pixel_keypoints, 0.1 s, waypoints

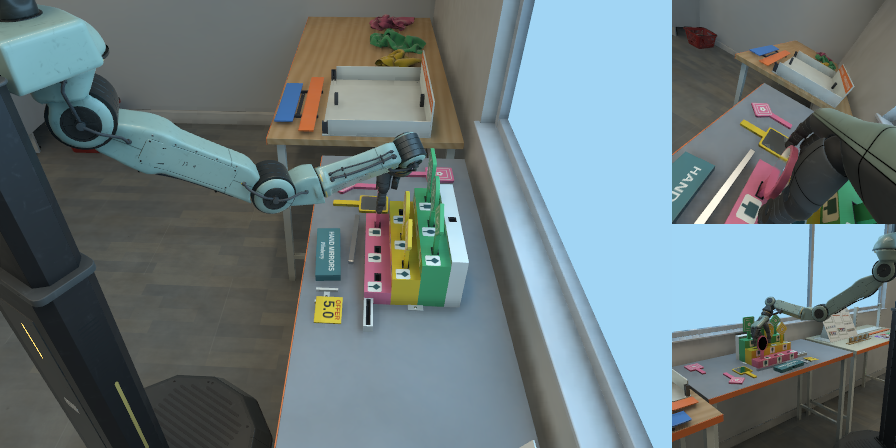R 126 -82 1449, -16 77 62, 6 -62 78, 63, tips 19 0 149, 19 111 150, 8 52 89, -13 48 79. Base. Camera 994, -1 -78 -63

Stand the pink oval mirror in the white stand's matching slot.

R552405500542469503542446498t500500500i500500500m500500500r500500500
